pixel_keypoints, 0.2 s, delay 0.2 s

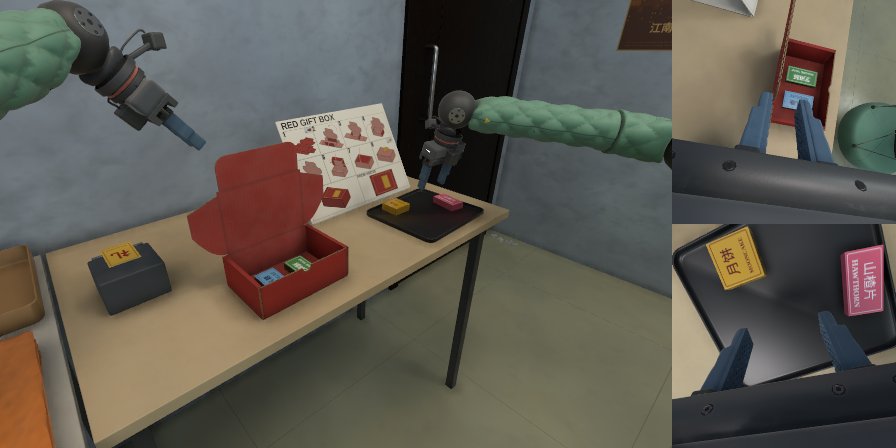R 266 -117 1029, -13 76 63, 84 -25 48, 65. L -247 -146 642, 50 48 72, 65 34 -68, 23. Base. Camera 485, -2 -89 -46

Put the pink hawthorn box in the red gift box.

R627370562602429561623422556 L295296500 B500500500
